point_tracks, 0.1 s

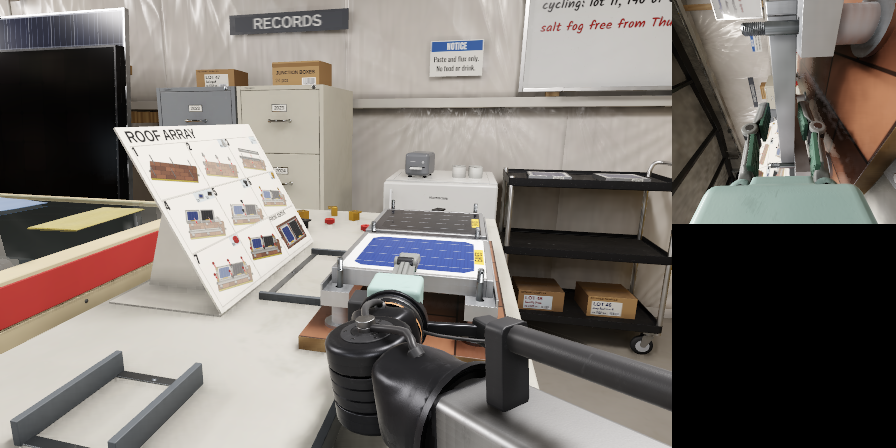R 90 69 585, 27 -21 94, 0 98 22, 36. Base. Camera 1157, 0 -98 -22
0: (392.9, 316.9, 0.472)
1: (408.0, 256.8, 0.579)
2: (406.5, 299.3, 0.591)
base: (0.000, 0.000, 0.000)

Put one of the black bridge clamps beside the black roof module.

0: (391.3, 320.9, 0.463)
1: (406.9, 259.1, 0.569)
2: (405.5, 302.1, 0.582)
